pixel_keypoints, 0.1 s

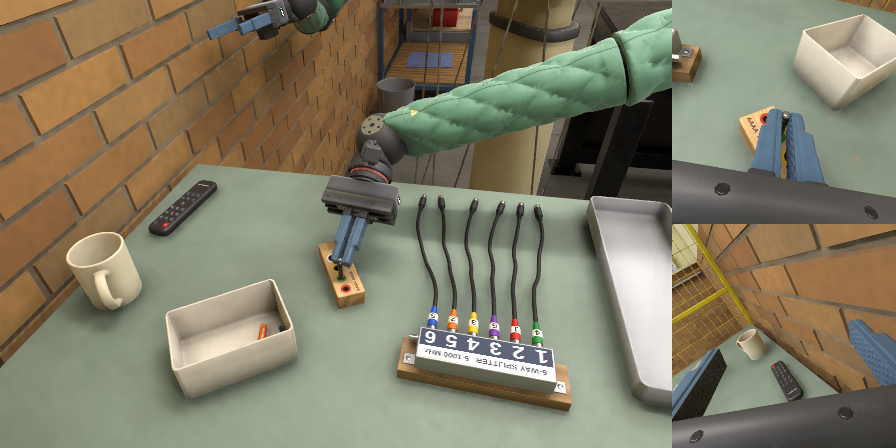R -224 -400 940, -66 55 -51, -70 -20 69, 110. L 10 48 669, -31 89 -34, -92 -19 34, 7. Camera 513, -6 -78 -62

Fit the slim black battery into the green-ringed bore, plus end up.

R434185500410207500376216500 L529444502500545501513550503
